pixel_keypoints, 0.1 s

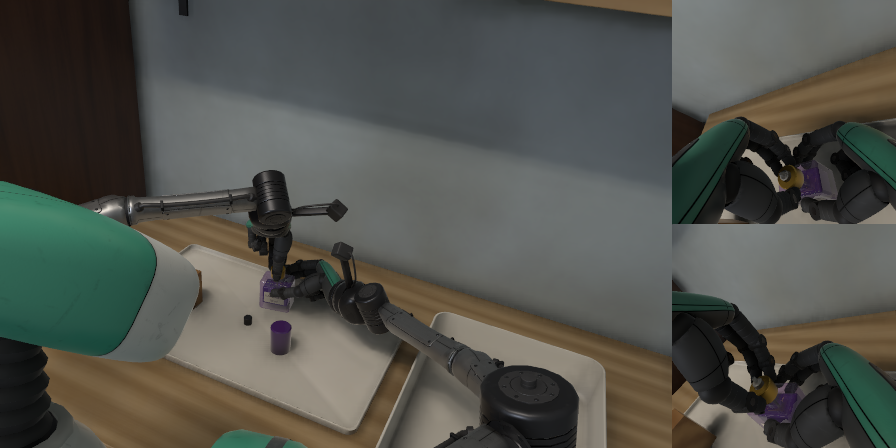R -100 111 992, -92 20 33, 21 -46 86, 34, tips 15 21 124, 24 70 125, 5 70 126, -10 43 56, -22 42 51. L -107 82 976, -9 87 48, 9 48 -87, 18, tips 15 -30 124, 24 -64 125, 6 -62 124, -10 -40 64, -21 -39 57. Base. Camera 638, 9 -87 -48

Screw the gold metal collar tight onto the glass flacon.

R505572501442598508448580495t499527492i498487497m500487495r500499501l500500500 L443478501438569508443561493t502475491i498513496m500510496r500500497l501500497 B500500500
